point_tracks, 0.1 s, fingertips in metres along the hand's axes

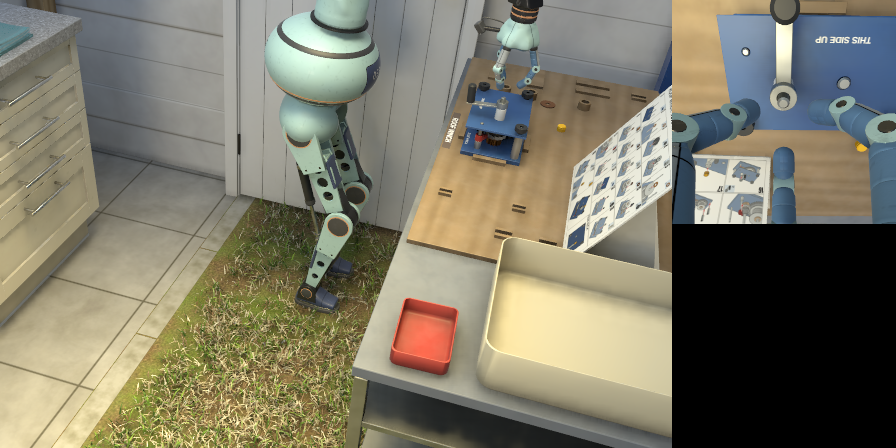R 407 -339 1730, -8 80 59, 71 -37 60, 41, tips 0 -29 147, 25 14 146, -25 14 147. Base. Camera 1755, 8 -80 -59
0: (518.9, 30.6, 1.659)
1: (499.7, 82.5, 1.712)
2: (514.6, 75.9, 1.748)
3 thumb: (0.000, -0.029, 0.147)
4 index: (0.025, 0.014, 0.146)
5 middle: (-0.025, 0.014, 0.147)
base: (0.000, 0.000, 0.000)

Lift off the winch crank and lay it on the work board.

0: (518.5, 32.7, 1.662)
1: (499.3, 84.5, 1.715)
2: (514.2, 77.9, 1.752)
